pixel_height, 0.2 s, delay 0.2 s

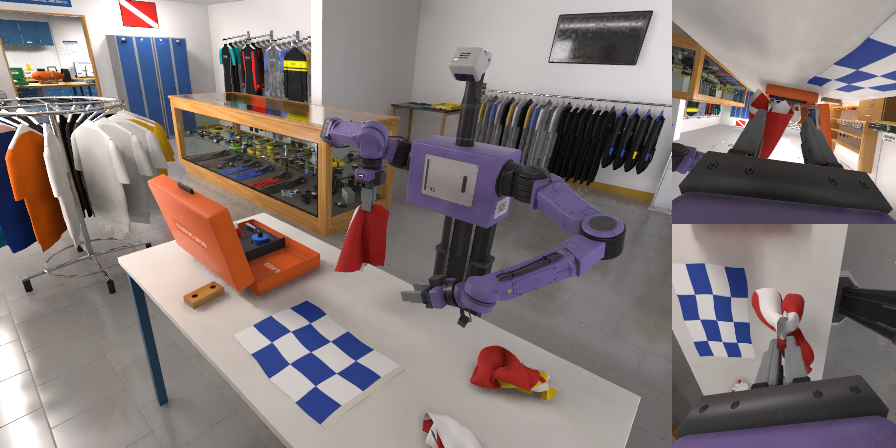R 108 424 1080, 0 100 0, 58 0 81, 10. L 230 614 900, -64 42 64, -71 0 -71, 50. Base. Camera 776, 1 41 91, 100 -2 0

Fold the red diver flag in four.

R367205352500500500496 L410287167501495501497 B500500500
